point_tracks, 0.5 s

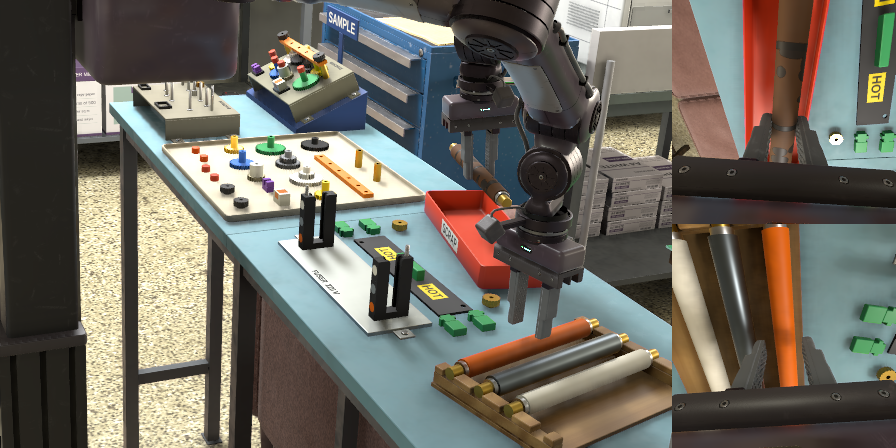R 249 125 1439, -5 92 38, -60 -33 73, 38. L 226 -86 1771, 3 92 39, -98 11 -17, 25. Base. Camera 706, 6 -93 -37
0: (540.3, 234.1, 1.393)
1: (545.4, 329.1, 1.418)
2: (512.7, 311.3, 1.460)
10: (479.5, 95.5, 1.724)
11: (464.3, 170.0, 1.768)
12: (491.6, 167.3, 1.775)
base: (0.000, 0.000, 0.000)

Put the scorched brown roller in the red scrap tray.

0: (540.4, 233.9, 1.393)
1: (545.5, 328.9, 1.418)
2: (512.8, 311.2, 1.460)
10: (482.2, 131.3, 1.755)
11: (470.6, 203.3, 1.800)
12: (491.9, 200.9, 1.805)
